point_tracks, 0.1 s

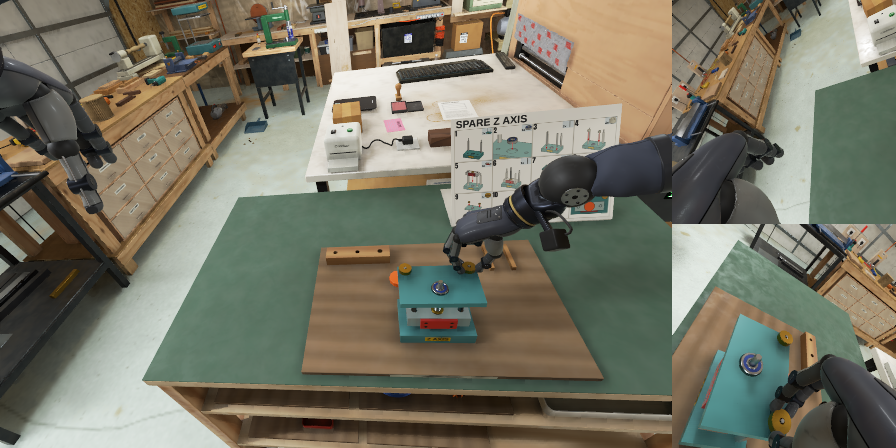R 255 81 597, 13 75 64, -92 -15 37, 16, tips 12 31 123, 24 61 125, 6 64 125, -10 41 57, -21 41 52. L -265 -54 349, 13 75 64, 44 54 -72, 96, tips 15 12 123, 21 -106 124, 4 -106 125, -13 -107 122, -28 -104 102. Base. Camera 646, -13 -75 -64
0: (479.0, 217.1, 0.520)
1: (479.2, 267.2, 0.591)
2: (458.8, 263.5, 0.604)
3: (0.012, 0.031, 0.123)
4: (0.024, 0.061, 0.125)
5: (0.006, 0.064, 0.125)
6: (-0.010, 0.041, 0.057)
7: (-0.021, 0.041, 0.052)
10: (10.0, 56.7, 0.271)
11: (90.0, 200.1, 0.307)
12: (101.6, 154.9, 0.390)
13: (0.015, 0.012, 0.123)
14: (0.021, -0.106, 0.124)
15: (0.004, -0.106, 0.125)
16: (-0.013, -0.107, 0.122)
17: (-0.028, -0.104, 0.102)
base: (0.000, 0.000, 0.000)

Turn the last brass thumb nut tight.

0: (479.4, 216.9, 0.520)
1: (475.0, 267.1, 0.592)
2: (463.6, 263.2, 0.603)
3: (0.021, 0.048, 0.118)
4: (0.022, 0.052, 0.122)
5: (0.005, 0.053, 0.121)
6: (-0.011, 0.042, 0.057)
7: (-0.021, 0.042, 0.051)
10: (10.7, 56.5, 0.271)
11: (90.5, 199.9, 0.307)
12: (102.0, 154.8, 0.390)
